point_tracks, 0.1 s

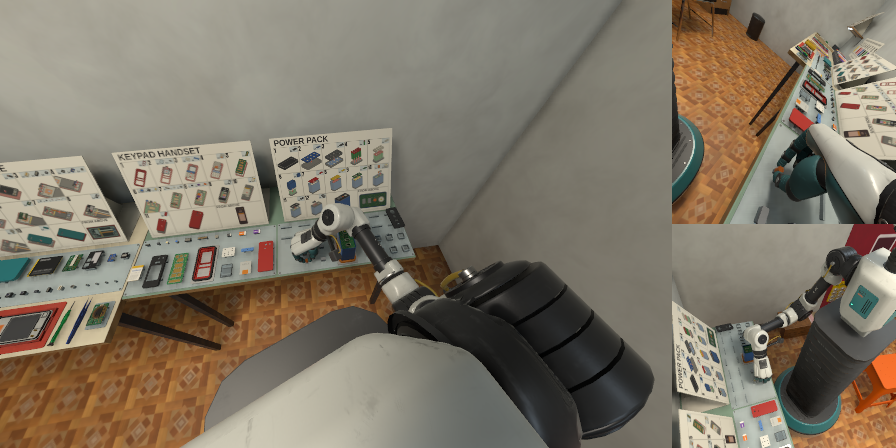R -99 119 750, 0 58 82, -99 12 -9, 0, tips 15 36 124, 17 56 125, 6 44 72, -10 40 63, -21 39 57. Base. Head -29 54. Camera 1506, 0 -58 -82
0: (301.0, 240.1, 0.652)
1: (308.4, 258.1, 0.751)
2: (302.4, 258.9, 0.749)
3: (0.015, 0.036, 0.124)
4: (0.017, 0.056, 0.125)
5: (0.006, 0.044, 0.072)
6: (-0.010, 0.040, 0.063)
7: (-0.021, 0.039, 0.057)
base: (0.000, 0.000, 0.000)
head: (-0.500, 0.950)

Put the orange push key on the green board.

0: (300.7, 239.5, 0.648)
1: (308.2, 257.7, 0.747)
2: (302.1, 258.5, 0.746)
3: (0.016, 0.046, 0.122)
4: (0.018, 0.047, 0.123)
5: (0.006, 0.044, 0.069)
6: (-0.010, 0.040, 0.060)
7: (-0.021, 0.040, 0.055)
base: (0.000, 0.000, 0.001)
head: (-0.498, 0.951)
